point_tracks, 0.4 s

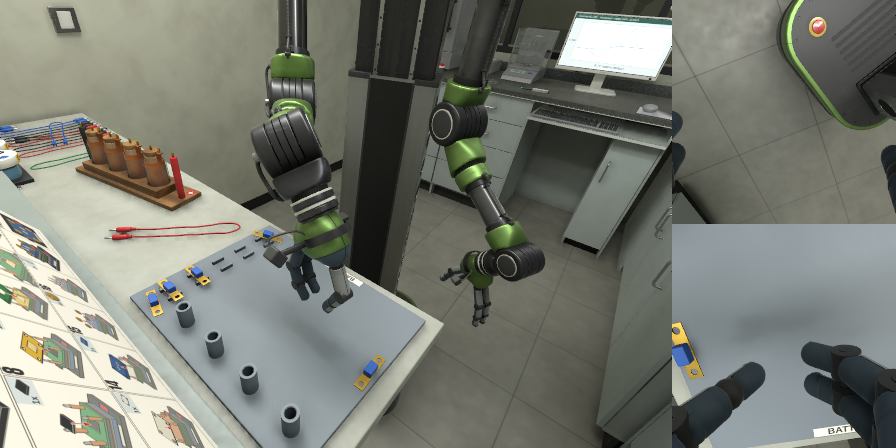R -27 111 530, -6 82 56, -70 -44 56, 24, tips 0 -21 145, 12 20 147, -12 21 147. L 338 199 925, -11 74 67, -41 -64 65, 126, tips 0 75 145, 12 -74 147, -12 -74 147. Base. Camera 1337, 6 -83 -56
0: (320.6, 232.1, 0.463)
1: (327.5, 302.8, 0.518)
2: (308.3, 286.9, 0.543)
3: (0.000, -0.021, 0.145)
4: (0.012, 0.020, 0.147)
5: (-0.012, 0.021, 0.147)
10: (476.9, 267.8, 0.845)
11: (443.3, 276.5, 0.973)
12: (478.2, 318.9, 0.878)
13: (0.000, 0.075, 0.145)
14: (0.012, -0.074, 0.147)
15: (-0.012, -0.074, 0.147)
base: (0.000, 0.000, 0.000)

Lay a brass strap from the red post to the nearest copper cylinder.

0: (381.1, 280.8, 0.423)
1: (383.2, 351.0, 0.479)
2: (357.3, 333.8, 0.501)
5: (-0.012, 0.020, 0.147)
10: (476.8, 267.8, 0.845)
11: (443.3, 276.6, 0.973)
12: (478.2, 318.9, 0.878)
